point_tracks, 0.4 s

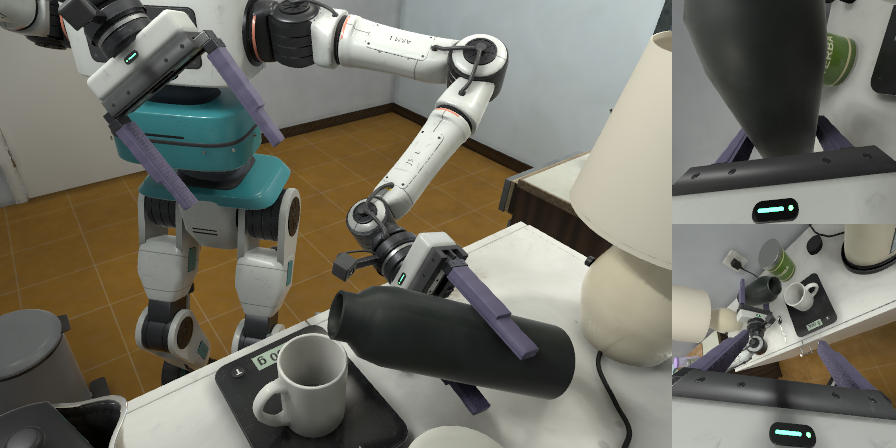R -128 -67 563, 57 79 23, -81 50 29, 128. L 172 161 507, 47 62 -63, -34 78 52, 85. Camera 539, 1 -83 -56
0: (160.2, 80.0, 0.535)
1: (275.1, 131.6, 0.541)
2: (182.1, 199.1, 0.584)
10: (429.6, 293.9, 0.582)
11: (472.3, 403.0, 0.534)
12: (523.2, 342.0, 0.480)

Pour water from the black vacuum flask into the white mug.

0: (159.9, 79.4, 0.536)
1: (274.7, 130.9, 0.541)
2: (181.8, 198.5, 0.585)
10: (426.7, 293.3, 0.588)
11: (475.5, 396.8, 0.536)
12: (514.7, 341.1, 0.485)
